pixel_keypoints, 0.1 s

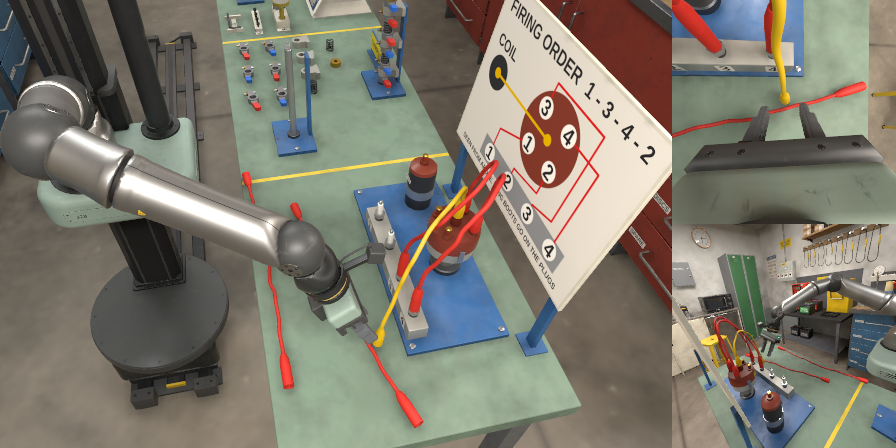R 47 165 878, 45 59 67, 27 63 -73, 44. Base. Camera 832, 1 -66 -76

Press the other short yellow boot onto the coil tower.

R495592500522625500533669500 B500500500
